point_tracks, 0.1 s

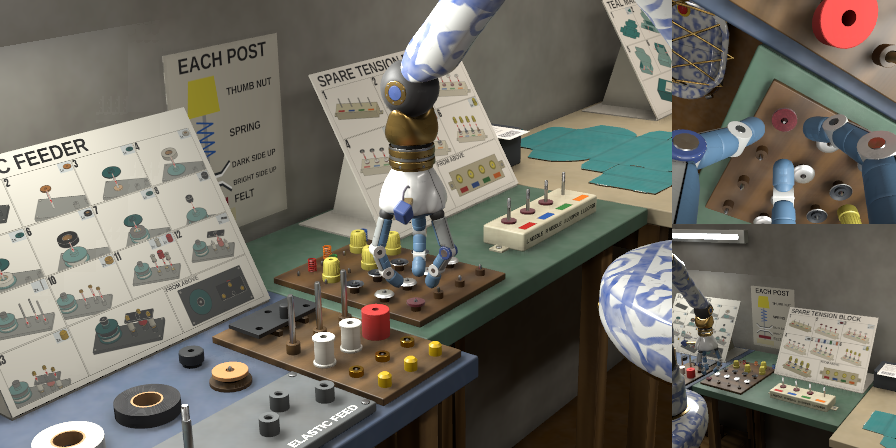R 106 65 1397, 5 95 32, -75 -18 64, 35, tips 0 -26 147, 22 13 147, -22 12 147. Base. Camera 582, -4 -95 -32
0: (411.9, 186.1, 1.358)
1: (431.1, 276.2, 1.379)
2: (398.3, 267.7, 1.415)
3: (0.000, -0.026, 0.147)
4: (0.022, 0.013, 0.147)
5: (-0.022, 0.012, 0.147)
base: (0.000, 0.000, 0.000)

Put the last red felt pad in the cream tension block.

0: (412.4, 192.4, 1.360)
1: (431.3, 282.3, 1.381)
2: (398.4, 273.6, 1.416)
